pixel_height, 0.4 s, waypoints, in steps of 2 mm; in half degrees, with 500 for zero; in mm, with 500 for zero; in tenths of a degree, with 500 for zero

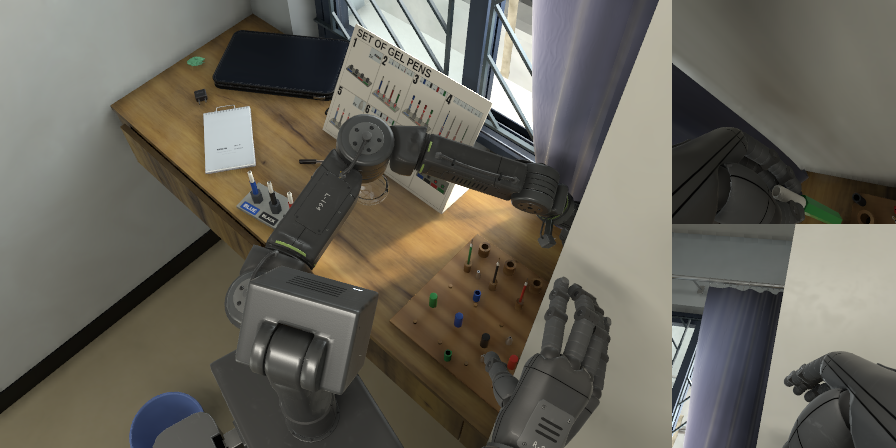R 127 525 247, 10 42 90, 58 -76 29, 81, tips 13 -10 103, 18 89 104, 3 90 105, -11 90 102, -24 88 86. L 361 1039 651, 1 100 0, -100 1 -7, 3, tips 12 -31 105, 20 -49 105, 5 -45 105, -8 -34 54, -18 -33 49. Base. Camera 2165, -7 82 57, 100 8 0

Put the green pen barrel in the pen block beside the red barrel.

R525325820t500500500 L481220562499495501497t501498499i500502499m500501500r500501500l500500500 B500500500
